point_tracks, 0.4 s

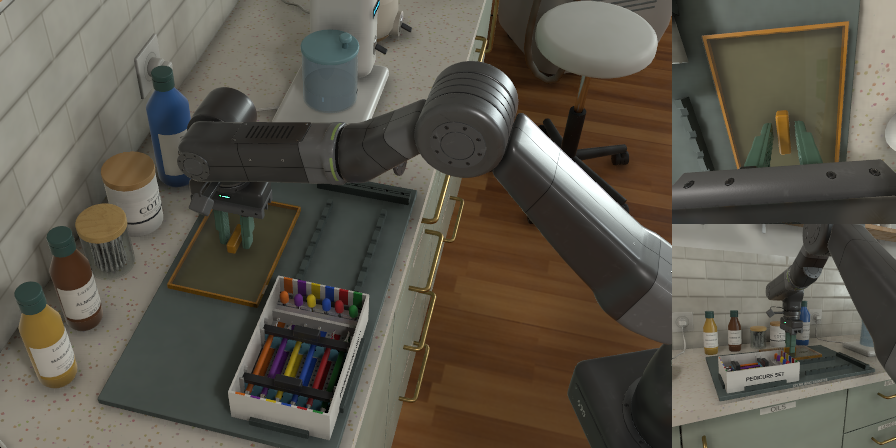R -154 20 1361, 0 71 70, -96 -19 19, 26. Base. Camera 1007, 0 -71 -70
0: (228.8, 177.7, 1.276)
1: (249.2, 238.9, 1.356)
2: (221.1, 233.1, 1.365)
base: (0.000, 0.000, 0.000)

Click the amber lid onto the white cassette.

0: (229.3, 177.8, 1.276)
1: (241.2, 237.5, 1.359)
2: (229.0, 234.9, 1.362)
